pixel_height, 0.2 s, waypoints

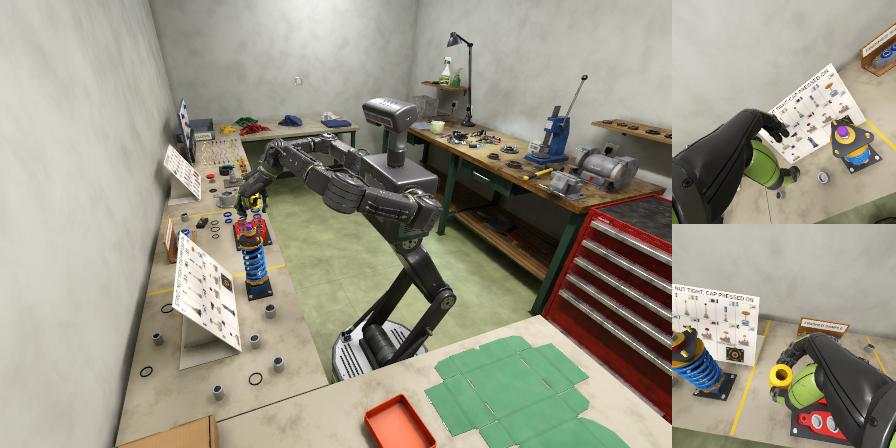R -359 621 1272, 9 87 -49, -99 1 -17, 31, tips 15 22 124, 23 67 125, 6 68 125, -10 43 56, -22 42 51. L -272 514 944, 0 100 -1, 94 0 34, 48, tips 15 -15 124, 24 -78 125, 6 -78 125, -10 -40 66, -21 -39 60. Base. Camera 929, 0 51 86, 100 0 0

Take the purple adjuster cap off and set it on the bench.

R253196308500500500485t501520495i499489497m499490496r500499501l501499501 L249210394500500501501t500500500i500500500m501500500r500500500l500500500
